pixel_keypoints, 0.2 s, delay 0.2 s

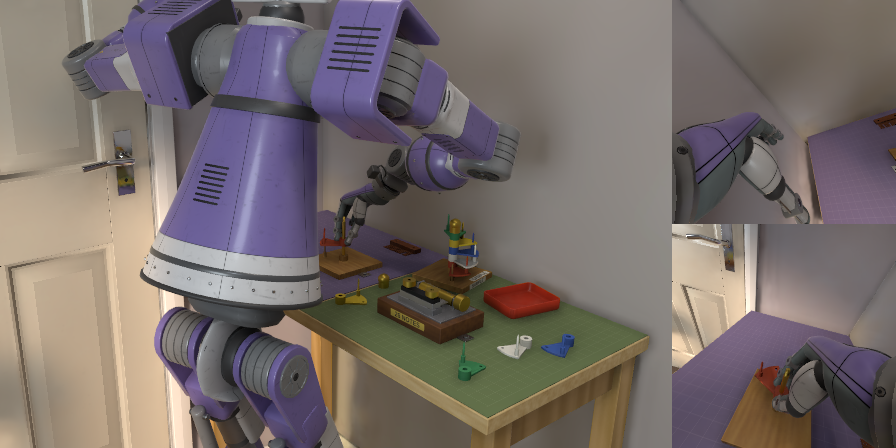R 18 29 1664, -32 94 10, -56 -27 78, 13, tips 14 30 125, 24 56 126, 7 60 126, -10 40 61. L -207 -322 1728, -1 95 32, -55 26 -79, 96, tips 15 12 123, 21 -106 124, 4 -106 125, -13 -107 122. Base. Camera 1420, 1 -95 -32

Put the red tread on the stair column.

R524439499509517502505514496t501508498i499495498m500495498r500500499 L408209500 B500500500
